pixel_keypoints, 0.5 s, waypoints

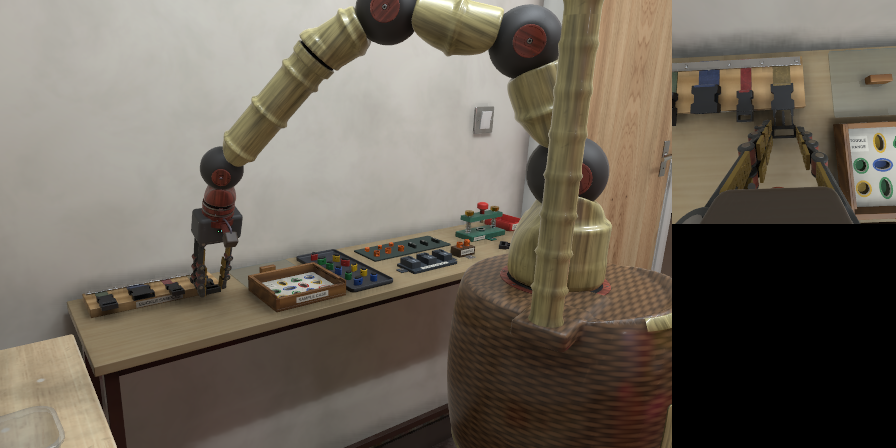R -270 125 1176, -19 84 52, 84 -13 52, 38. Base. Camera 487, 1 -96 -27

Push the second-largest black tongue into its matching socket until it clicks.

R378514508370583516378580499 B500500500
